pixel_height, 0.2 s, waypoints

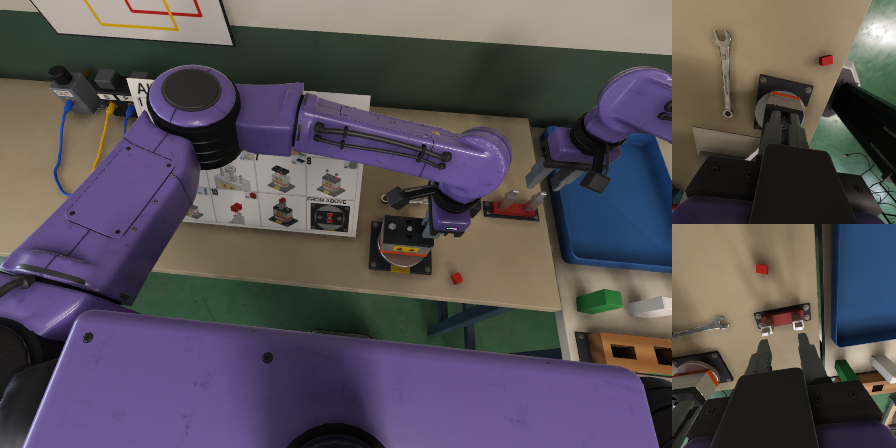R 403 545 335, 0 100 0, 99 0 -10, 38. L 176 557 242, 0 100 0, -7 0 -100, 12. Base. Head 6 66. Camera 678, 0 91 41, 100 0 0

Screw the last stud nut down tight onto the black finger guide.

R543180131500500500500 L430227119500619500488 B500500501 E497496
